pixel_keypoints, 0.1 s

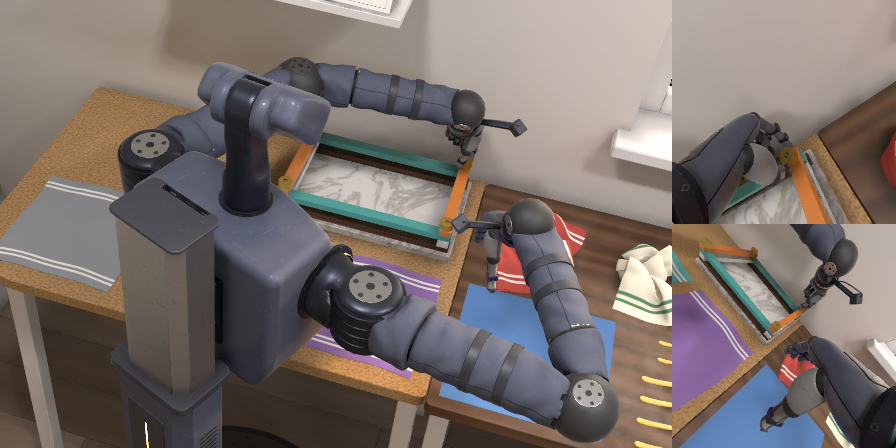R 262 64 1727, -8 72 69, -4 -69 72, 96, tips 15 -12 123, 21 106 124, 4 106 125, -13 107 122, -28 104 102. L 266 -133 2024, -8 72 69, -28 65 -71, 8, tips 8 -30 124, 23 -63 126, 7 -45 70, -10 -41 62, -22 -41 56. Base. Camera 2144, 8 -72 -69

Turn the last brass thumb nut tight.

R661479500 L638332500627406502629398499t502480496i499519494m500500500r500500499l500500500
